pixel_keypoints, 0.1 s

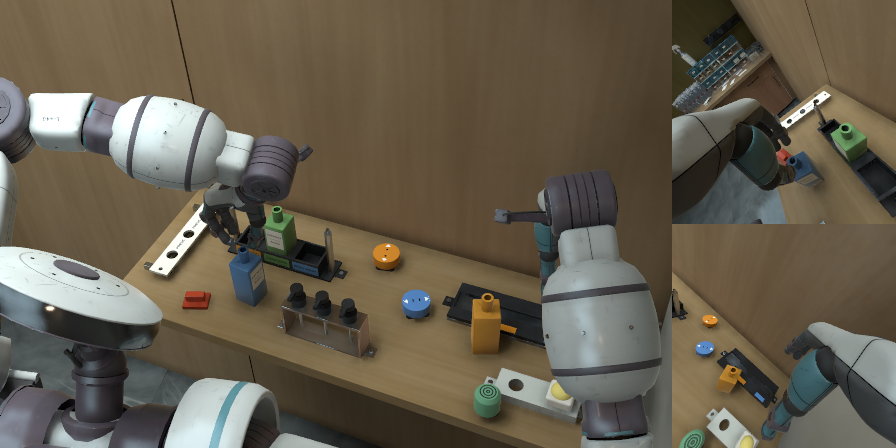R 338 51 1401, 7 72 69, 20 -69 70, 119, tips 21 -14 152, 30 130 154, 6 130 155. L -179 22 1649, 7 72 69, 85 31 -41, 36, tips 21 -30 153, 34 -86 154, 9 -86 154. Camera 1301, -7 -73 -68

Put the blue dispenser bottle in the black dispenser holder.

R719463500t500500500 L395450504416528504394515503t500499500i500500500m500500500
